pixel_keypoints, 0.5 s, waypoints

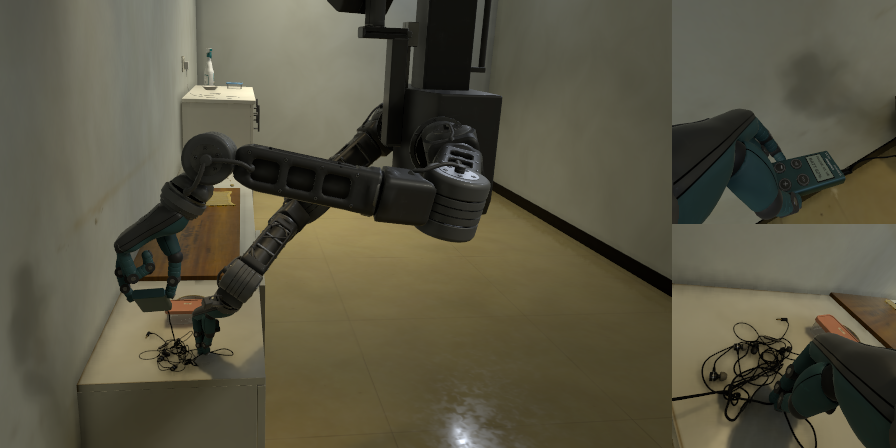R -306 290 1438, -10 97 22, -68 -23 70, 0, tips 14 44 124, 24 46 124, 6 48 124, -10 43 56. L -273 99 913, 3 96 27, 99 -7 14, 25, tips 14 -20 124, 14 -75 125, 6 -45 63, -10 -43 55. Base. Camera 715, 4 -96 -28

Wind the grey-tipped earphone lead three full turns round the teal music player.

R370605507369681503363678502t506539475i493482490m498482489r500500500 L306481500326596499305599501t503473492i504527492m500500500r500501501 B500500500
